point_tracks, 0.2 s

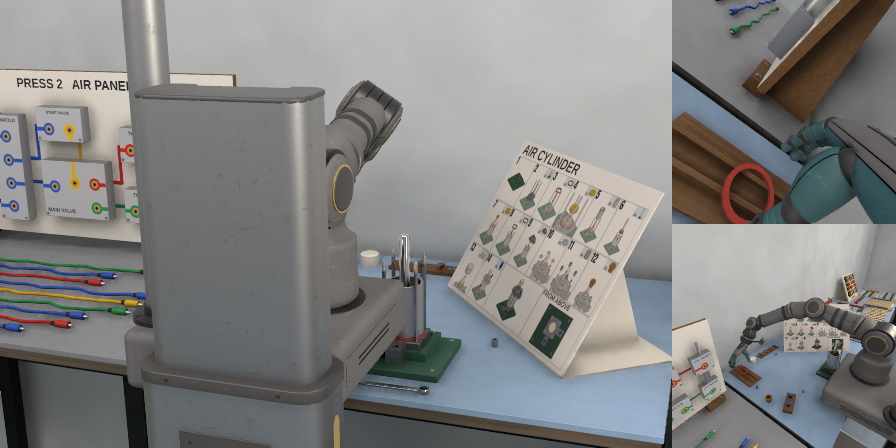R -42 16 1942, 3 96 27, -83 -13 54, 75, tips 12 -4 105, 18 83 106, 3 83 105. Base. Camera 1414, -2 -96 -27
0: (311.6, 171.8, 1.910)
1: (333.5, 234.4, 1.916)
2: (294.3, 227.9, 1.968)
3: (0.012, -0.004, 0.105)
4: (0.018, 0.083, 0.106)
5: (0.003, 0.083, 0.105)
base: (0.000, 0.000, 0.000)

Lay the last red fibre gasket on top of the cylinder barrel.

0: (311.9, 173.9, 1.911)
1: (333.8, 236.5, 1.917)
2: (294.4, 229.9, 1.969)
3: (0.012, -0.005, 0.104)
